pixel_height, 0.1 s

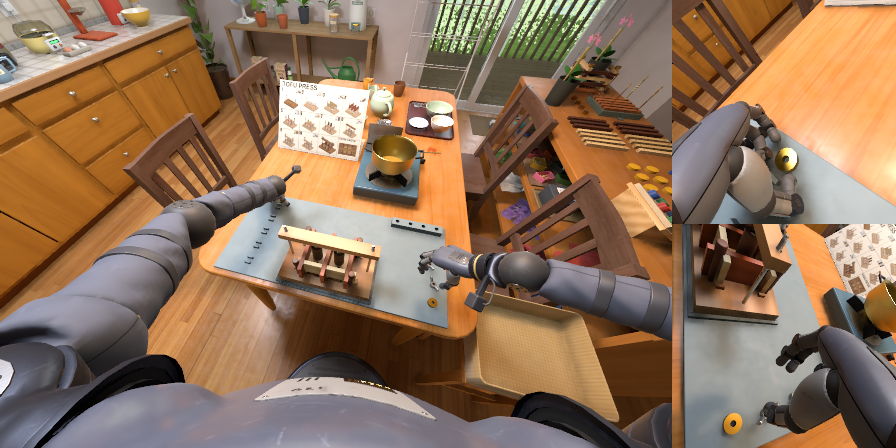R 265 575 245, 0 100 0, -61 0 79, 45, tips 15 17 124, 23 77 125, 6 77 125, -10 40 66, -21 39 59. L -223 684 628, 17 97 17, 70 0 -71, 26, tips 16 -18 106, 16 -74 107, 6 -43 74, -10 -40 66, -22 -39 60. Base. Camera 701, 0 81 59, 100 0 0

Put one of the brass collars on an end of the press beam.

R440290093500489500500t500499500i500500500m500500500r500500500l500500499 L281199017t500500500i500500500m500500501r500500501l500500500
